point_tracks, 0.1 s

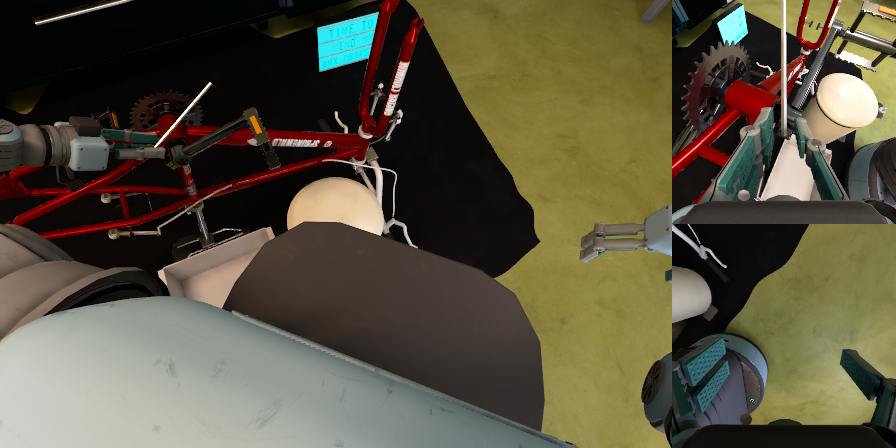R 475 66 593, 0 43 90, 94 32 -15, 120. L -365 -149 710, 56 -15 82, 73 56 -39, 24. Camera 1192, 0 -43 -90
0: (688.9, 233.3, 0.484)
1: (580.0, 249.0, 0.603)
2: (670.2, 277.5, 0.582)
10: (80.4, 145.5, 0.612)
11: (155.4, 152.6, 0.701)
12: (143.7, 141.8, 0.718)

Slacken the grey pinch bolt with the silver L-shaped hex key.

10: (80.9, 144.5, 0.611)
11: (155.9, 152.2, 0.701)
12: (144.2, 141.5, 0.718)
